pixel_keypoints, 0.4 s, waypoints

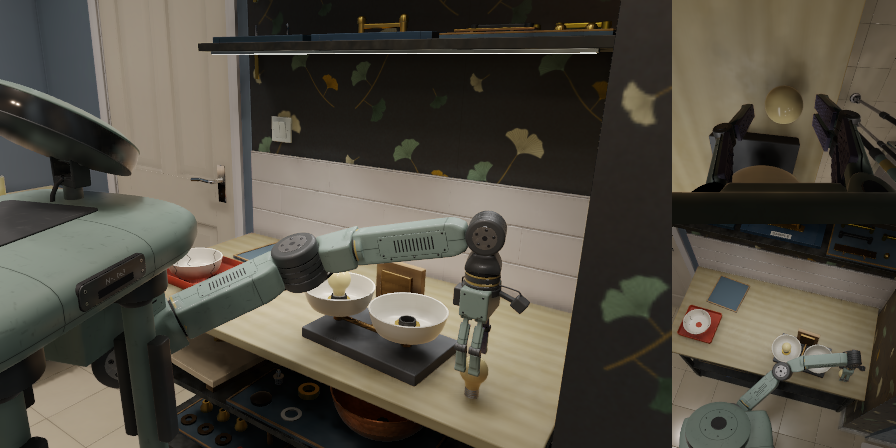R 266 251 1004, -1 96 28, -54 24 -81, 76. Base. Camera 1455, 1 -96 -29

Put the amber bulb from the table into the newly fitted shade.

R640636511639703511631738510 B500500500
